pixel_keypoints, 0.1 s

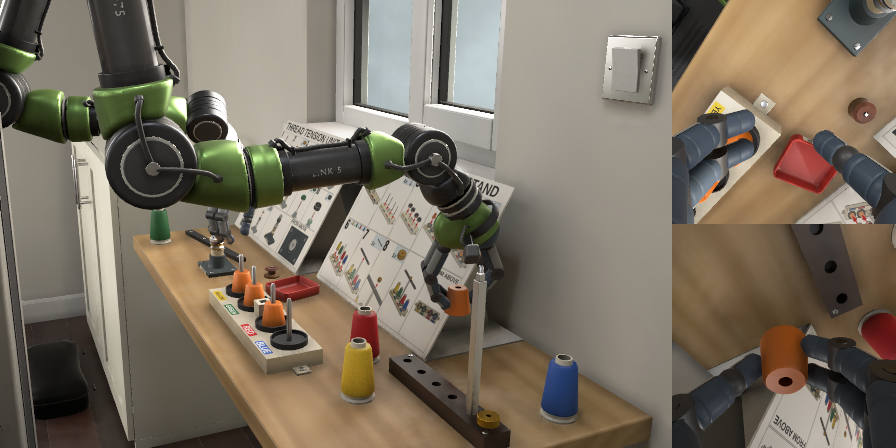R 178 103 1072, -2 87 49, -100 0 -3, 25, tips 0 -22 145, 12 20 147, -12 20 146. L -193 14 1407, -1 96 27, 50 -23 83, 42, tips 0 30 145, 12 -29 146, -12 -29 146. Base. Camera 513, 1 -96 -27

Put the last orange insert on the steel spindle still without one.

R586467499587576499566576497t500510497i500491497m500493498 L397418500410503502388516498t500499500i500500500m500500500 B500500500
